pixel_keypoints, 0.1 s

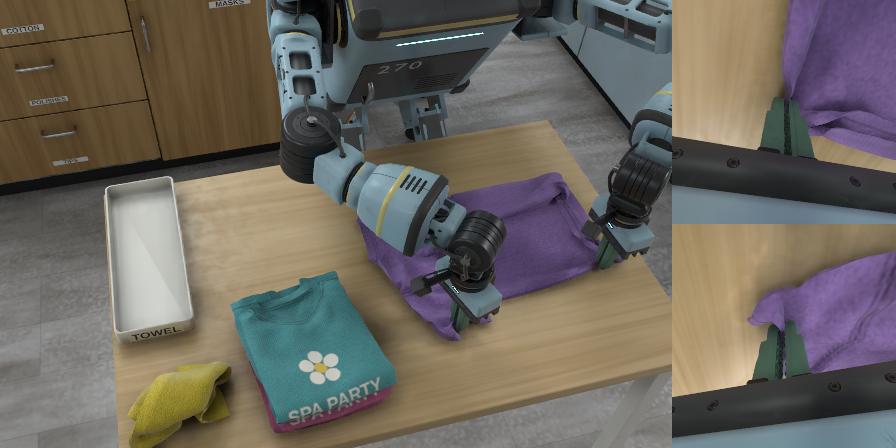R 209 164 1233, 0 66 75, -52 -64 57, 5. L 488 66 1326, -1 67 75, -32 -71 63, 3. Base. Camera 1828, 1 -66 -75

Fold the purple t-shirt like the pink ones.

R633575490627647492620634490 L786484498763546497769556500 B500500500
